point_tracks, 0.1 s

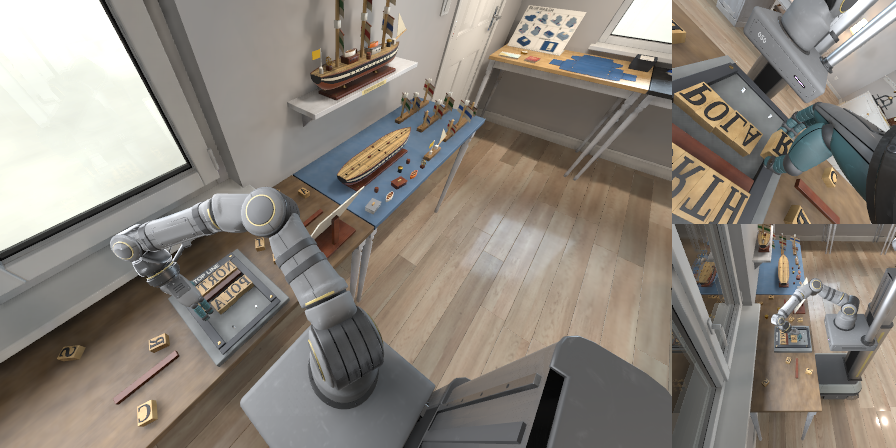R -335 208 639, 0 65 76, 74 51 -43, 34, tips 13 16 104, 18 62 105, 4 62 105. Base. Head -48 50. Camera 697, 0 -65 -76
0: (179.6, 283.3, 0.547)
1: (196.6, 298.7, 0.650)
2: (207.6, 312.5, 0.627)
3: (0.013, 0.016, 0.104)
4: (0.018, 0.062, 0.105)
5: (0.004, 0.062, 0.105)
base: (0.000, 0.000, 0.000)
head: (-0.843, 0.865)

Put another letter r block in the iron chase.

0: (184.6, 287.0, 0.566)
1: (202.2, 303.1, 0.666)
2: (210.0, 312.9, 0.649)
3: (0.014, 0.028, 0.102)
4: (0.017, 0.056, 0.104)
5: (0.004, 0.058, 0.104)
head: (-0.842, 0.864)
